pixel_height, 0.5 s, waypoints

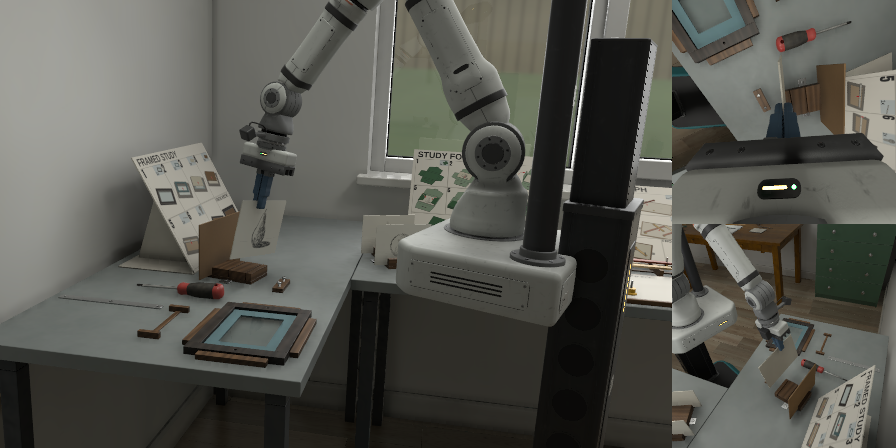R -154 257 1308, -18 98 -6, -88 -13 46, 1. Base. Camera 450, 1 22 98, 100 -5 0

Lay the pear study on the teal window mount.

R259238164516482536499
